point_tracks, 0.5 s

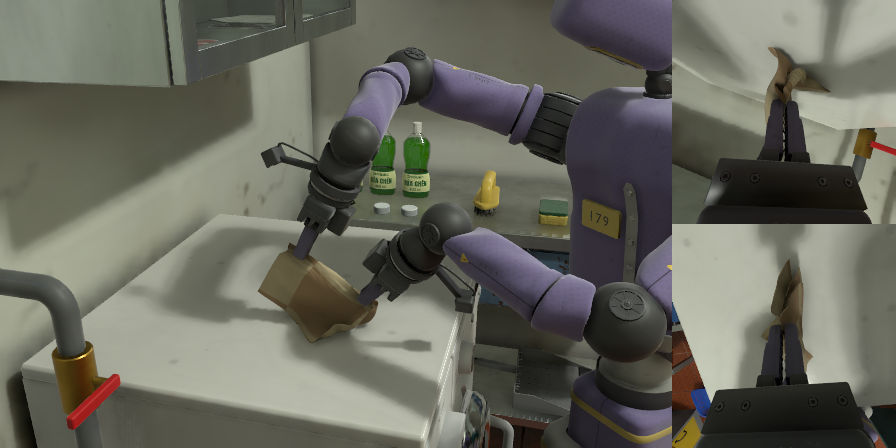R -46 34 966, -39 79 47, 33 -35 87, 3. L 44 97 952, -49 52 70, -40 58 -71, 2. Camera 1358, -2 -93 -37
0: (336.1, 177.0, 0.910)
1: (299.3, 250.4, 0.956)
2: (305.4, 244.2, 0.976)
10: (417.0, 251.1, 0.868)
11: (364.1, 298.6, 0.944)
12: (369.9, 288.3, 0.960)

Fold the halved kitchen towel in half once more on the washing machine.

0: (339.5, 182.3, 0.907)
1: (302.1, 256.0, 0.952)
2: (308.8, 249.0, 0.974)
10: (420.5, 256.9, 0.869)
11: (367.1, 305.1, 0.943)
12: (373.1, 294.3, 0.960)
